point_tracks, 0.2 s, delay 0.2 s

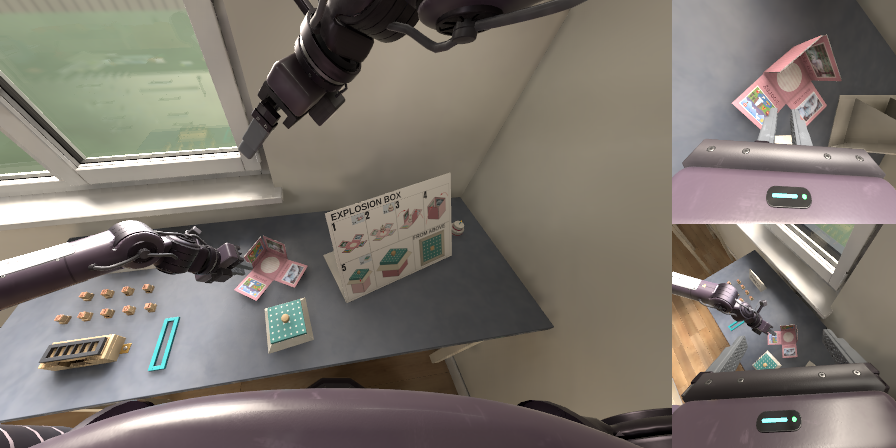R -93 -144 336, -62 26 74, 41 -70 59, 110. L -266 131 652, 32 33 89, 83 -55 -9, 19. Base. Head 0 50. Camera 695, 0 -64 -77
0: (318.3, 65.1, 0.247)
1: (245.0, 149.2, 0.298)
2: (295.4, 109.9, 0.374)
10: (210.0, 260.7, 0.546)
11: (248.9, 264.4, 0.651)
12: (238.4, 271.5, 0.654)
base: (0.000, 0.000, 0.000)
head: (0.000, 0.872)

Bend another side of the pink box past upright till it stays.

0: (318.5, 65.3, 0.247)
1: (245.1, 149.2, 0.298)
2: (295.5, 109.9, 0.374)
10: (204.5, 282.7, 0.540)
11: (244.5, 275.1, 0.649)
12: (236.5, 284.9, 0.652)
